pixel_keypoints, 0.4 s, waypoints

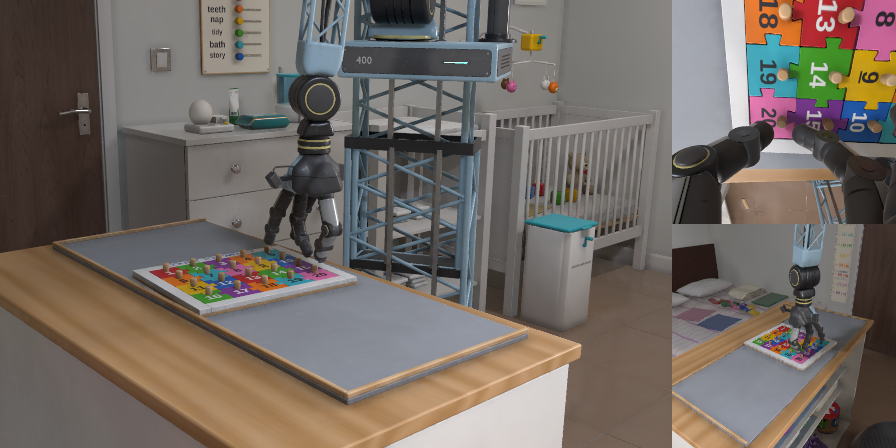R -42 43 1543, -1 97 23, -59 -19 78, 17, tips 0 -22 176, 30 106 171, 0 18 178, -30 106 171. Base. Camera 480, 1 -97 -24

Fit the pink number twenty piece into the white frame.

R444388484454489476434479492t500484500i500517487m500517500r500517488 B500500500
